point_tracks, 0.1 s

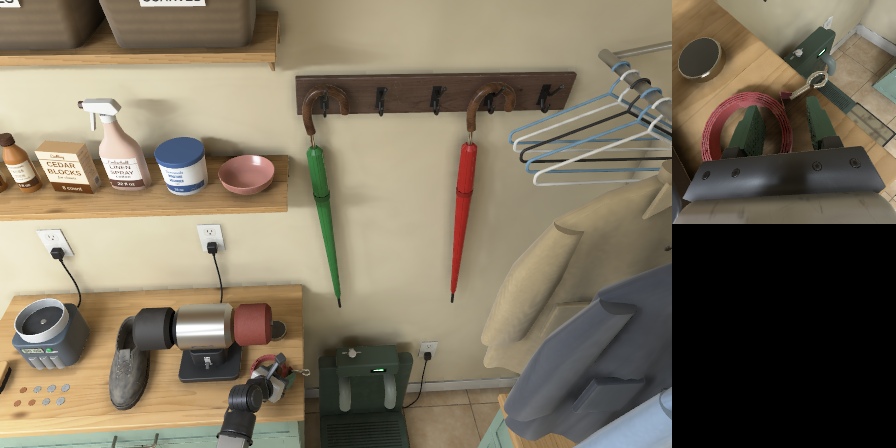R -158 448 1382, 43 -5 90, 85 38 -38, 50. Camera 1303, 2 -73 -69
0: (258.6, 388.7, 1.273)
1: (272.4, 367.7, 1.395)
2: (291.4, 379.5, 1.368)

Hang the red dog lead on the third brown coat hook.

0: (258.6, 388.8, 1.274)
1: (277.8, 371.2, 1.388)
2: (286.0, 376.3, 1.376)
